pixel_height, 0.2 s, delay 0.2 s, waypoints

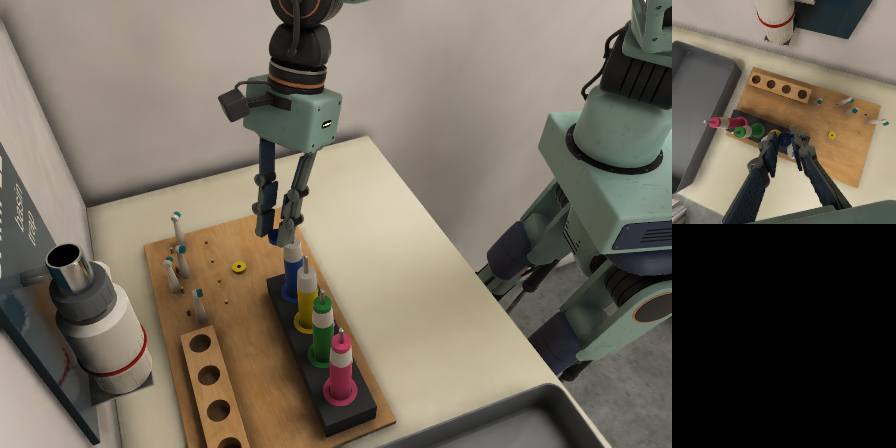R -76 497 488, -17 95 -27, -84 0 55, 21. Base. Camera 721, 0 71 70, 100 0 0

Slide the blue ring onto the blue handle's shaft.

R287202232501512500494 B500500500
